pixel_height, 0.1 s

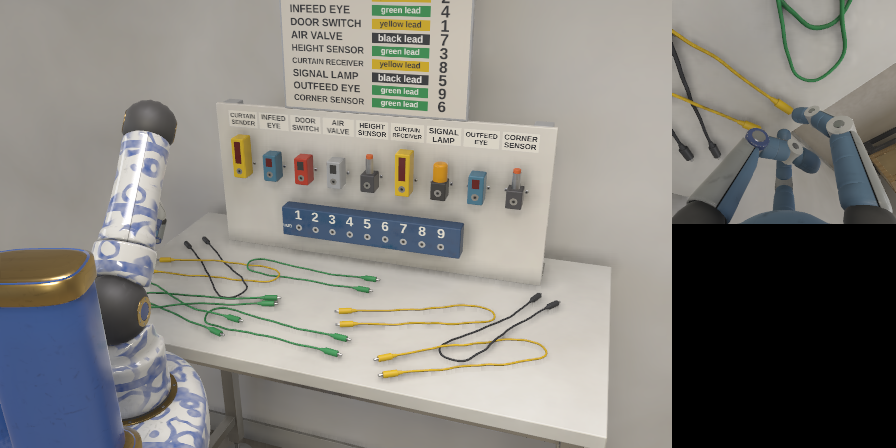R -468 728 1462, -10 100 0, -100 -10 1, 28, tips 0 28 103, 17 9 147, -17 9 147. Base. Camera 781, -1 41 91, 100 2 0

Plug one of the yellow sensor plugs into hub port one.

R154259036500502501499t500500500i501500500m499500500
